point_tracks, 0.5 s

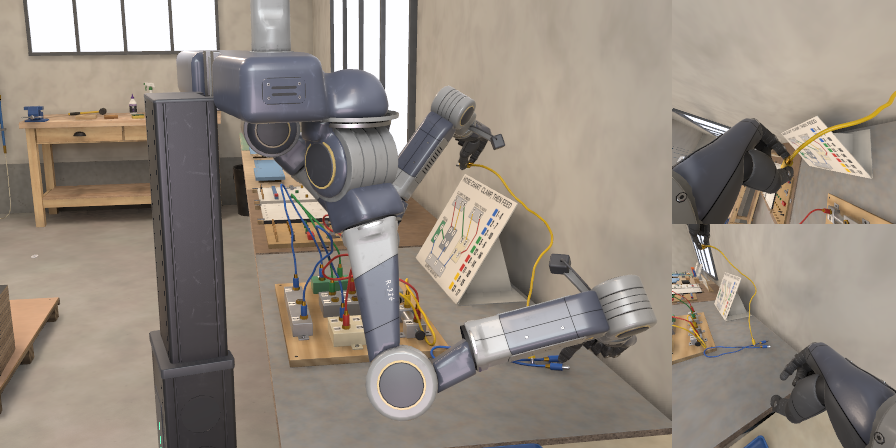R 373 199 1168, -32 67 67, 70 -32 64, 14, tips 15 27 124, 15 67 125, 6 44 74, -10 41 66, -22 39 60. L 296 -137 1657, -10 67 73, -68 49 -55, 2, tips 12 -35 124, 16 -59 126, 7 -46 62, -10 -44 55, -22 -42 50. Base. Camera 1524, -1 -97 -25
0: (614.4, 303.6, 1.087)
1: (565.6, 353.3, 1.157)
2: (576.2, 344.2, 1.179)
3: (0.015, 0.027, 0.124)
4: (0.015, 0.067, 0.125)
5: (0.006, 0.044, 0.074)
6: (-0.010, 0.041, 0.066)
7: (-0.022, 0.039, 0.060)
10: (480.2, 120.4, 1.569)
11: (464.1, 164.0, 1.651)
12: (469.7, 159.6, 1.663)
13: (0.012, -0.035, 0.124)
14: (0.016, -0.059, 0.126)
15: (0.007, -0.046, 0.062)
16: (-0.010, -0.044, 0.055)
17: (-0.022, -0.042, 0.050)
base: (0.000, 0.000, 0.000)

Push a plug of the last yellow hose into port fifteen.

0: (614.5, 303.6, 1.088)
1: (565.6, 353.3, 1.158)
2: (576.1, 344.2, 1.179)
4: (0.016, 0.067, 0.125)
5: (0.006, 0.043, 0.074)
7: (-0.021, 0.038, 0.059)
10: (442.4, 140.2, 1.687)
11: (443.0, 189.2, 1.736)
12: (447.6, 185.8, 1.749)
13: (0.016, -0.052, 0.118)
14: (0.019, -0.040, 0.119)
15: (0.007, -0.046, 0.063)
16: (-0.010, -0.043, 0.056)
